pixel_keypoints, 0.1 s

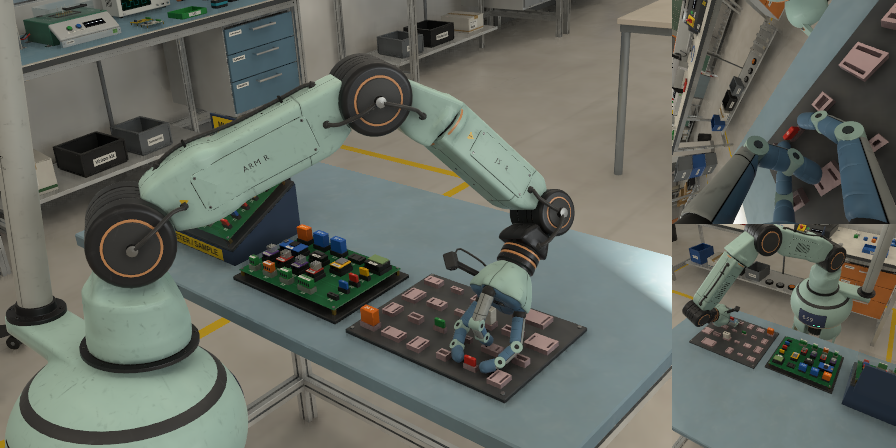R 197 192 1226, -48 84 -26, 44 49 75, 38, tips 0 29 102, 22 13 146, -22 13 146. Base. Camera 740, -9 -90 -43

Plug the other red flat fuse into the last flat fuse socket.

R667586499625679498638702500t500500501i500500501m500500500 B500500500
